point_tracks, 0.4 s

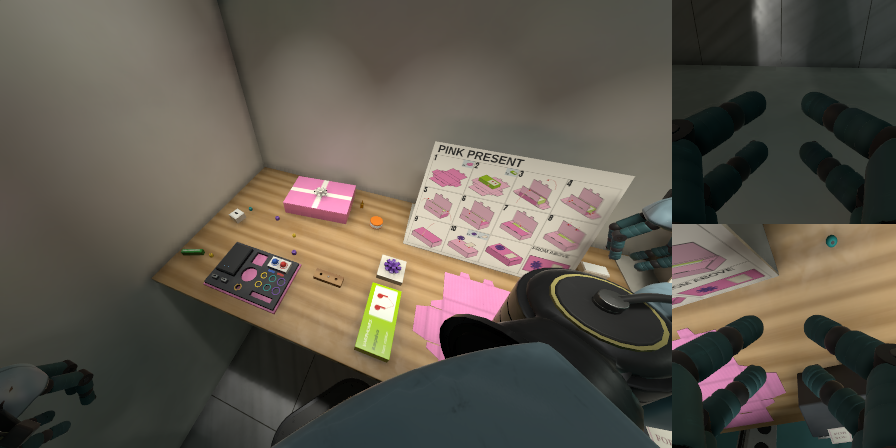R 610 64 468, -11 74 66, 79 47 -40, 24, tips 19 -20 131, 19 20 131, -19 20 131, -19 -20 131. L -427 289 353, 0 66 75, -35 70 -62, 20, tips 19 18 130, 19 -19 131, -19 -19 131, -19 19 131. Base. Head -29 49. Camera 565, 0 -66 -75
0: (694.6, 208.6, 0.388)
1: (613.6, 248.1, 0.477)
2: (640.9, 259.1, 0.459)
3: (0.019, -0.020, 0.131)
4: (0.019, 0.020, 0.131)
5: (-0.019, 0.020, 0.131)
6: (-0.019, -0.020, 0.131)
10: (-29.1, 401.9, 0.263)
11: (49.4, 422.8, 0.340)
12: (77.6, 391.7, 0.365)
13: (0.019, 0.018, 0.130)
14: (0.019, -0.019, 0.131)
15: (-0.019, -0.019, 0.131)
16: (-0.019, 0.019, 0.131)
base: (0.000, 0.000, 0.000)
head: (-0.500, 0.850)

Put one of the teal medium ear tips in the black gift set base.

0: (664.4, 249.7, 0.459)
1: (599.5, 277.9, 0.547)
2: (623.1, 288.0, 0.530)
10: (-28.6, 401.6, 0.263)
11: (49.4, 422.7, 0.340)
12: (77.8, 391.5, 0.365)
14: (0.019, -0.020, 0.131)
